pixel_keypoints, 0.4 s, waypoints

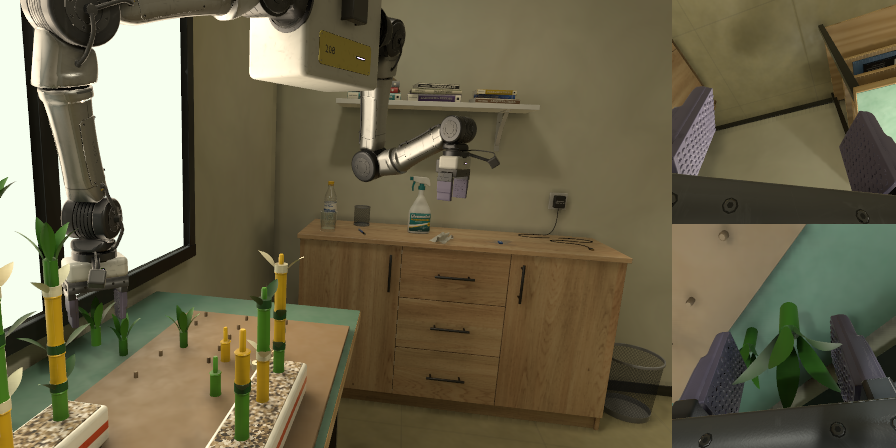R -423 159 815, -5 98 18, -77 8 -63, 64. L 316 -80 1247, -4 98 18, -60 12 -79, 94. Base. Camera 441, 4 -98 -18

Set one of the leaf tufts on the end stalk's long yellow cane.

R280436460305537459260544465 L618388500 B500500500
